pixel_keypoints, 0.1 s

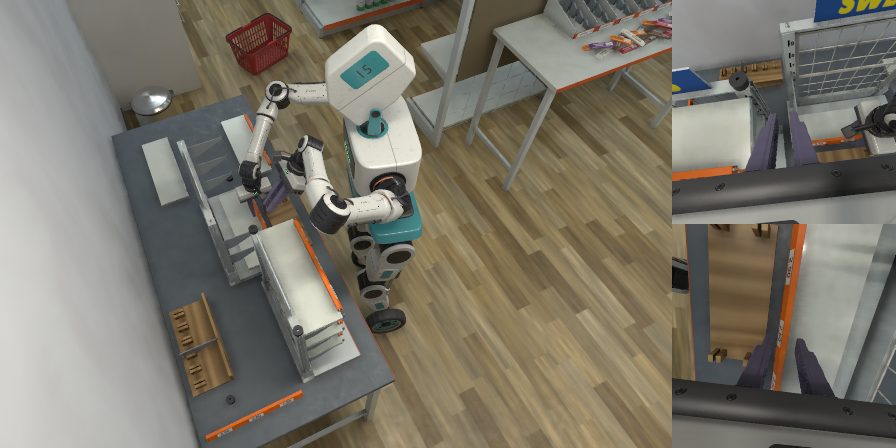R -311 -52 1938, 0 54 84, -90 36 -23, 35. L -218 -61 1576, -55 65 52, -43 -75 50, 18. Base. Camera 1709, -1 -54 -84

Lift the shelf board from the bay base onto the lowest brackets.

R418454503429477503416484503 L451432500431464500435477500 B500500500
